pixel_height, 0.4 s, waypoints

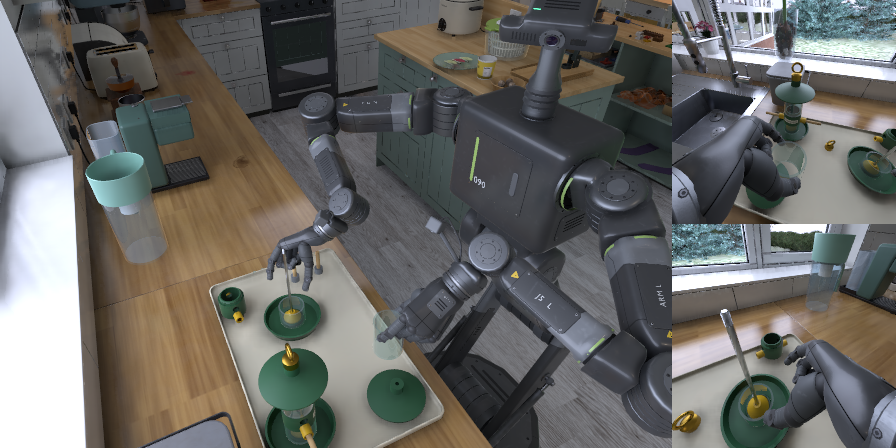R -135 766 765, -22 84 -50, -92 0 40, 52, tips 15 1 124, 15 92 125, 6 44 73, -10 41 63, -22 40 57. L 80 684 564, -51 80 32, 53 0 85, 34, tips 15 -14 124, 15 -81 125, 7 -45 63, -10 -43 56, -22 -42 51. Base. Camera 860, -2 62 78, 100 3 0

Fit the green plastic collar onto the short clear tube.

R248266118498491500501t500500500i499501500m500500501r500500503l500500501 L390322177500500500485t501483498i502518497m500501501r500500500l501501501 B500501500
